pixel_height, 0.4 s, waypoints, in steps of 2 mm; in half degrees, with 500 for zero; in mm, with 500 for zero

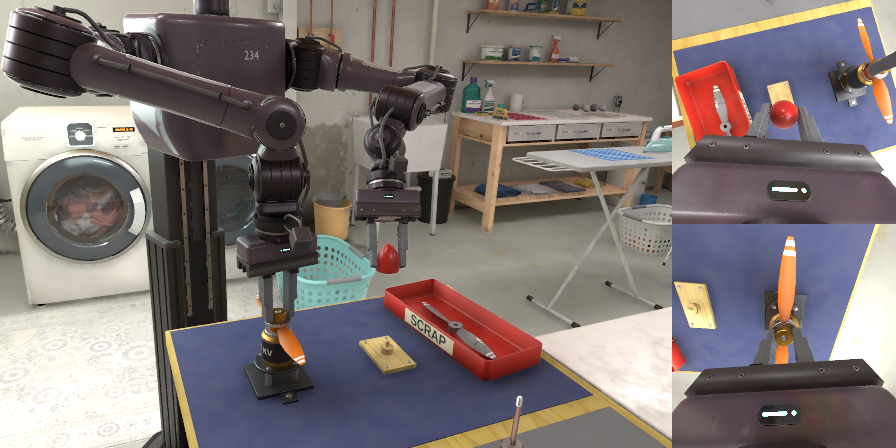R -76 382 735, 0 100 0, -85 0 -53, 25. L 99 342 852, 3 86 -52, -100 0 -6, 38. Camera 1366, 1 31 95, 100 -3 0

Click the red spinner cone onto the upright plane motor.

R277309492500523500475 L387259512500500500490
